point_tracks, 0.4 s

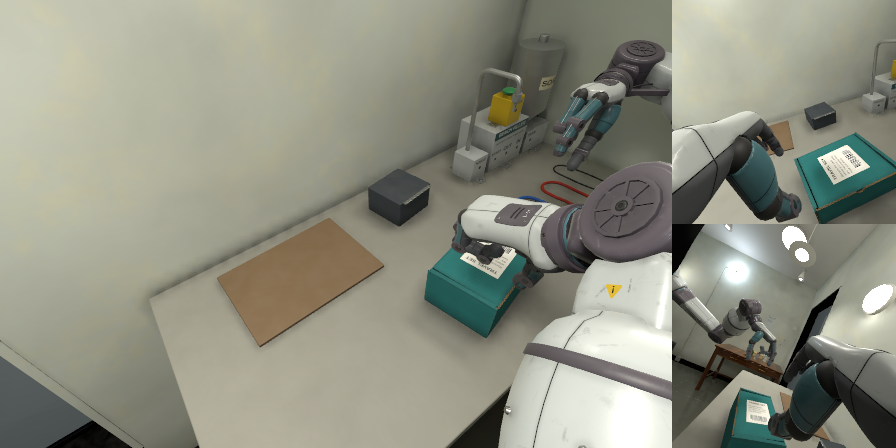R 438 -131 666, -41 90 17, -72 -20 -66, 38, tips 21 18 153, 21 98 155, 9 54 93. L 225 53 516, 19 54 82, 71 49 -50, 46, tips 21 -12 153, 21 -103 155, 9 -54 93. Base. Camera 1471, -8 -74 -67
0: (602.1, 91.7, 0.645)
1: (572.3, 158.0, 0.685)
2: (563.3, 147.8, 0.647)
3: (0.021, 0.018, 0.153)
4: (0.021, 0.098, 0.155)
5: (0.009, 0.054, 0.093)
10: (506.3, 212.5, 0.418)
11: (511.6, 272.0, 0.499)
12: (469.2, 247.3, 0.532)
13: (0.021, -0.012, 0.153)
14: (0.021, -0.103, 0.155)
15: (0.009, -0.054, 0.093)
base: (0.000, 0.000, 0.000)

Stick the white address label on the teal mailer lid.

done
